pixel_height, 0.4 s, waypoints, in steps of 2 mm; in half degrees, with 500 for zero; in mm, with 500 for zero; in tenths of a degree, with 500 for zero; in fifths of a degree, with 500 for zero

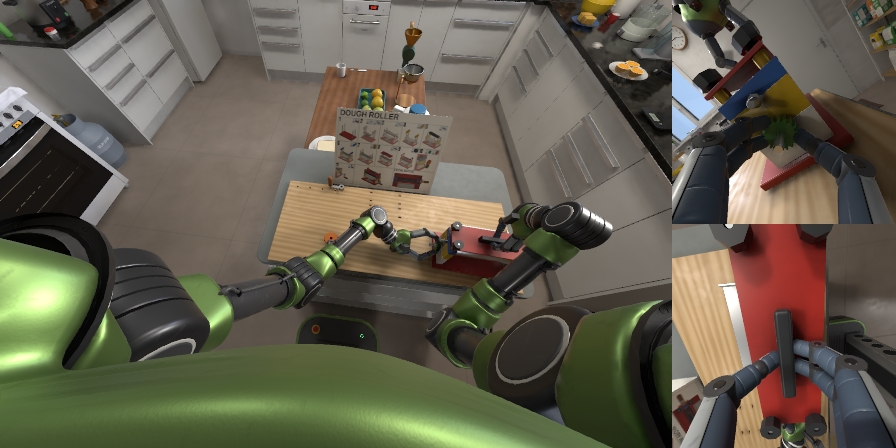R 483 617 273, 0 100 0, -19 0 -98, 9, tips 0 -11 144, 12 16 146, -12 16 146. L 339 722 295, 99 -2 -16, -11 70 -71, 23, tips 0 18 143, 12 -22 146, -12 -22 146. Base. Head 8 62. Camera 1696, 0 88 47, 100 0 0

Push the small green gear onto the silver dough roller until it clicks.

R496239540500500500491t500530480i500473486m500473486 L433246487500500500512t500509501i500493501m500493500 B500500500
